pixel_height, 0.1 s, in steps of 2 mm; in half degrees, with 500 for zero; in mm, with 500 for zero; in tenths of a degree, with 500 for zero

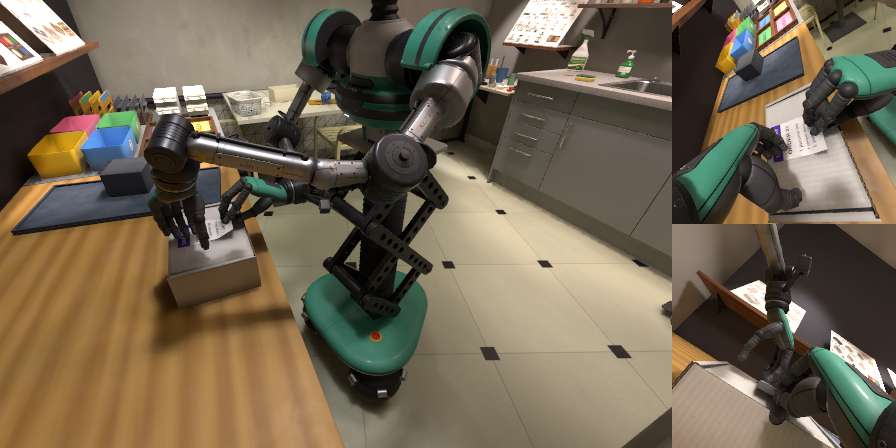R -229 368 556, -73 51 -46, -45 -86 -24, 0, tips 16 40 124, 22 50 126, 4 51 125, -12 46 121, -28 49 110. L -266 359 483, 9 99 -11, 66 -14 -74, 57, tips 15 -10 124, 21 -83 126, 4 -83 125, -12 -84 121, -27 -86 109. Base. Camera 1291, 0 57 82, 100 0 0

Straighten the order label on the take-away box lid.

R227218461500500500501t502518493i499490496m500496498r500498499l500500500 L196232463500500500501t500500500m500500500r500500500l500500500
